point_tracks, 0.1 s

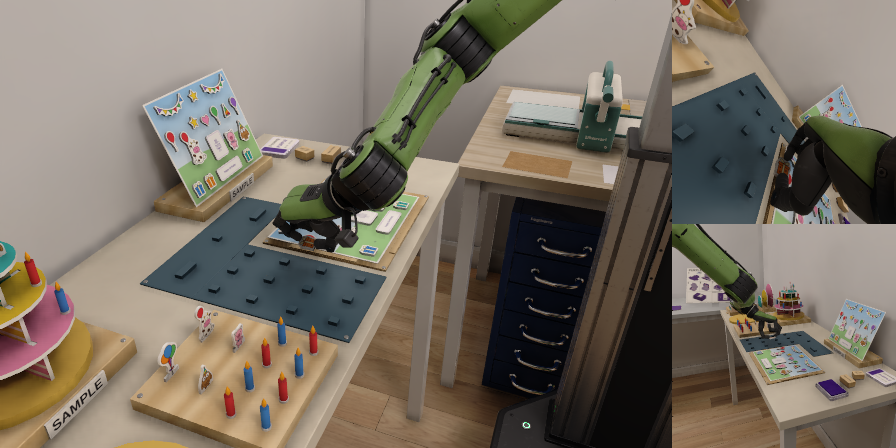R -44 30 899, 4 58 81, -90 -32 28, 11, tips 17 28 107, 18 64 108, 7 44 64, -10 42 57. Base. Camera 522, -1 -86 -51
0: (300.7, 194.8, 0.802)
1: (316.5, 244.9, 0.895)
2: (299.1, 238.4, 0.904)
3: (0.017, 0.028, 0.107)
4: (0.018, 0.064, 0.108)
5: (0.007, 0.044, 0.064)
6: (-0.010, 0.042, 0.057)
base: (0.000, 0.000, 0.000)

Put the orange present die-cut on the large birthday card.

0: (339.9, 180.9, 0.827)
1: (342.1, 236.4, 0.913)
2: (331.1, 232.1, 0.919)
3: (0.017, 0.029, 0.106)
4: (0.019, 0.060, 0.107)
6: (-0.010, 0.041, 0.058)
